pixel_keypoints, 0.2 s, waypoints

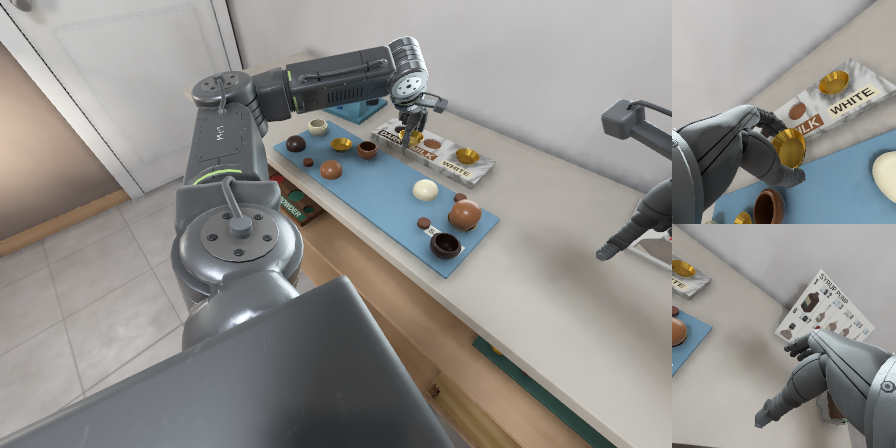R 333 12 299, 0 64 77, 88 -36 30, 81, tips 13 -10 103, 18 89 104, 3 90 105, -11 90 102, -24 88 86. L 179 -206 633, 0 65 76, -55 64 -54, 50, tips 13 -8 105, 20 -71 105, 5 -71 105, -8 -34 51, -17 -33 46. Base. Camera 444, 0 -64 -77

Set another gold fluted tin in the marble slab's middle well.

R892374499 L604277545585362548594348531t500496500i500502500m500501500r500500500l500500500 B500500500
